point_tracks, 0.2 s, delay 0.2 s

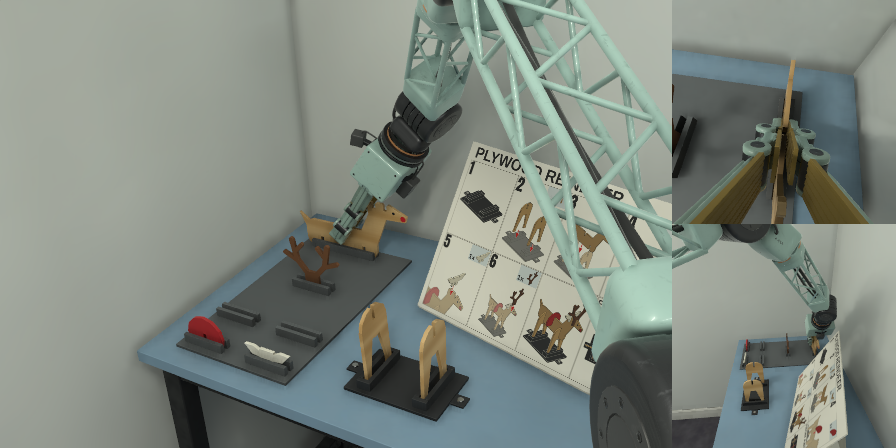R 14 12 1673, -42 61 68, 54 -43 72, 5. Camera 845, -8 -88 -47
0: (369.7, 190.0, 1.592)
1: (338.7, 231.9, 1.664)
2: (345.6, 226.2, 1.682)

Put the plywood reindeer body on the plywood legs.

0: (369.1, 181.9, 1.583)
1: (338.8, 223.7, 1.657)
2: (344.3, 219.2, 1.672)
